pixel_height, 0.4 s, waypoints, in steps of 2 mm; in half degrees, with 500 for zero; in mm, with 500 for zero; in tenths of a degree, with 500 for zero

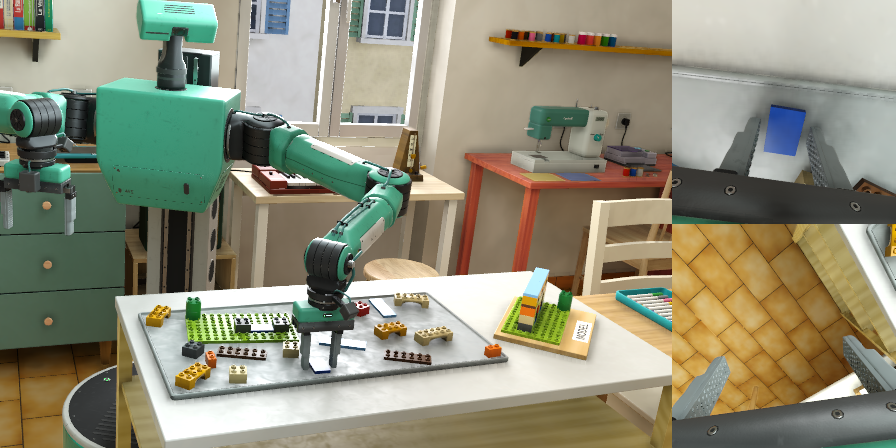R -528 514 1492, 1 100 0, 100 -1 -9, 110. L 33 713 1410, 0 100 -1, -95 0 -32, 46. Base. Camera 1514, 3 29 96, 100 -9 0

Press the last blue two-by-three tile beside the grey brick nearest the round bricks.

R038224500 L318360401500500500455 B500500500
